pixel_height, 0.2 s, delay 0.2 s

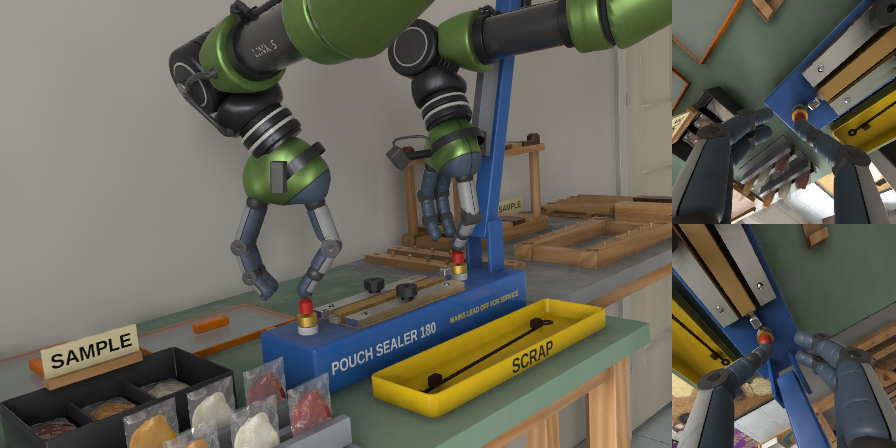R 136 179 904, -4 97 23, -35 -22 91, 22, tips 0 -20 146, 12 20 147, -12 20 147. L -68 181 723, -9 100 2, 98 9 -15, 23, tips 0 20 146, 12 -20 147, -12 -20 147. Base. Camera 292, -1 17 99, 100 9 0

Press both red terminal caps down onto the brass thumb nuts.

R450235109500500499518t500482504i500500500m500501500 L286285107500500501510t500510503i500500500m500500500 B500500500
